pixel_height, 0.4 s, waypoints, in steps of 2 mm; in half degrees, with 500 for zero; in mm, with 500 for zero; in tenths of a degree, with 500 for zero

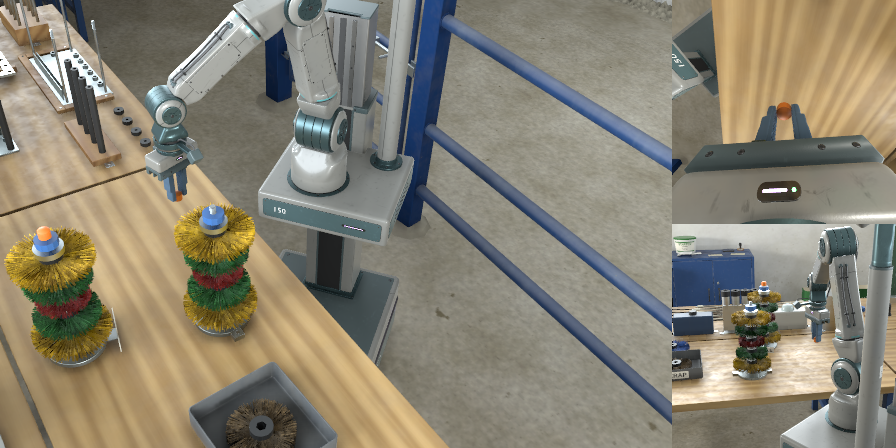R -312 990 1245, 0 100 1, -62 1 -78, 21. Base. Camera 1944, 3 65 76, 100 -5 0

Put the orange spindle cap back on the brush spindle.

R185186511500433499479 B500500500
